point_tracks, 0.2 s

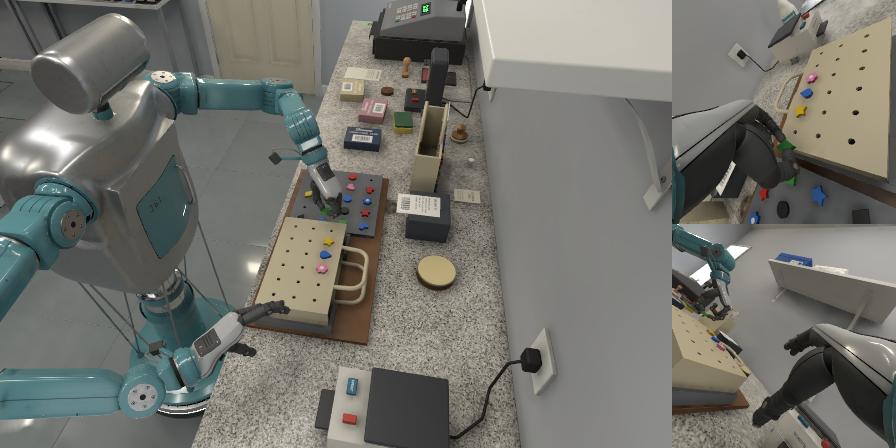R -132 198 790, 66 15 74, 52 -80 -30, 96, tips 15 -12 123, 21 106 124, 4 106 125. L -23 -28 1072, 0 70 72, -65 -55 53, 6, tips 18 -32 107, 18 -61 108, 7 -44 66. Base. Camera 859, 0 -70 -72
0: (207.7, 331.8, 0.701)
1: (250.0, 351.1, 0.807)
2: (279.1, 305.8, 0.773)
3: (0.015, -0.012, 0.123)
4: (0.021, 0.106, 0.124)
5: (0.004, 0.106, 0.125)
10: (325.2, 175.1, 0.986)
11: (322.7, 209.2, 1.079)
12: (329.2, 214.7, 1.065)
13: (0.018, -0.032, 0.107)
14: (0.018, -0.061, 0.108)
15: (0.007, -0.044, 0.066)
base: (0.000, 0.000, 0.000)

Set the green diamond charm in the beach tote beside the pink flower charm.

0: (207.7, 332.0, 0.701)
1: (250.0, 351.1, 0.808)
2: (279.0, 305.9, 0.773)
10: (323.1, 190.1, 0.951)
11: (321.7, 224.6, 1.042)
12: (326.4, 229.3, 1.031)
13: (0.018, -0.034, 0.105)
14: (0.019, -0.057, 0.107)
